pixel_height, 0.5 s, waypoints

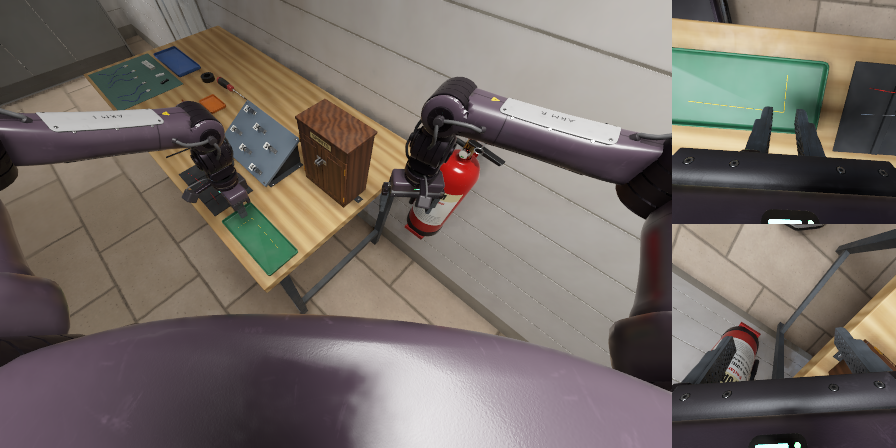R 182 527 353, 0 100 0, -100 0 6, 110. L -282 592 386, -4 100 -4, -70 0 71, 24. Base. Camera 665, 0 87 50, 100 0 0

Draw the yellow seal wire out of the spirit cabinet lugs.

R404206138500500500500 L232198130508500492546 B500500500
